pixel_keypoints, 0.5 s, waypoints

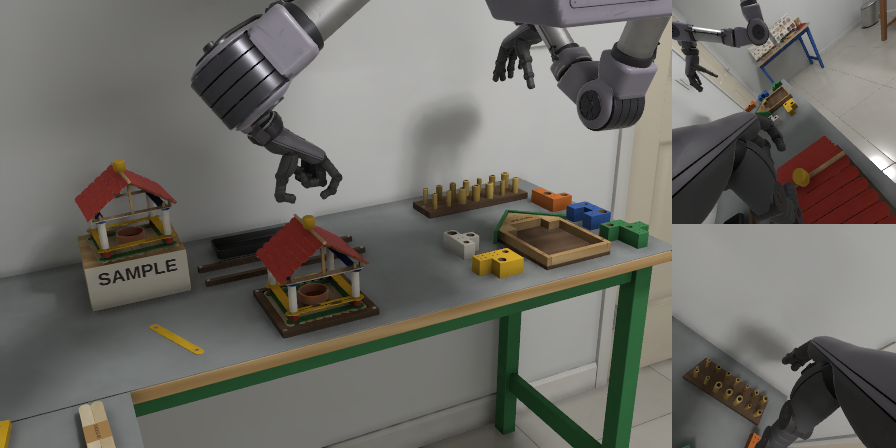R 407 -329 1606, 5 93 37, -39 -33 86, 96, tips 15 -12 123, 26 105 124, 5 106 125, -16 106 122, -40 102 103. L -50 -41 1247, 5 93 37, -92 19 -34, 27, tips 16 -18 109, 23 -75 110, 5 -44 74, -11 -40 66, -27 -38 59. Base. Camera 628, -5 -93 -37

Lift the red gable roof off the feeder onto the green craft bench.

R679203500 L469404516465503517482497514t500494500i500510500m500501499r500499500l500500499 B500500500
